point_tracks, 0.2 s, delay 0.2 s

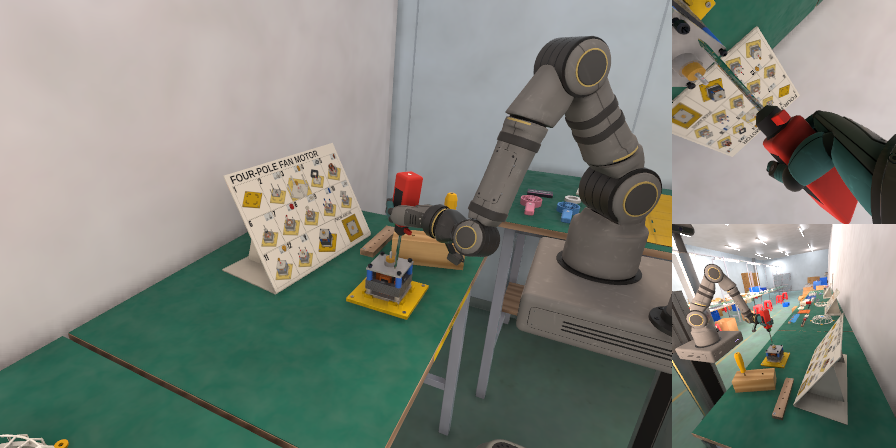R 136 -44 954, -2 -42 91, -100 -2 -3, 8, tips 13 22 101, 15 46 102, 3 37 102. Base. Camera 577, 1 -92 -40
0: (407.9, 226.4, 0.845)
1: (405.0, 202.5, 0.954)
2: (392.2, 202.3, 0.954)
3: (0.013, 0.022, 0.101)
4: (0.015, 0.046, 0.102)
5: (0.003, 0.037, 0.102)
base: (0.000, 0.000, 0.000)

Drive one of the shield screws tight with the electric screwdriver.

0: (411.7, 227.2, 0.843)
1: (406.6, 203.4, 0.952)
2: (397.3, 203.2, 0.952)
3: (0.012, 0.041, 0.097)
4: (0.017, 0.030, 0.095)
5: (0.005, 0.024, 0.095)
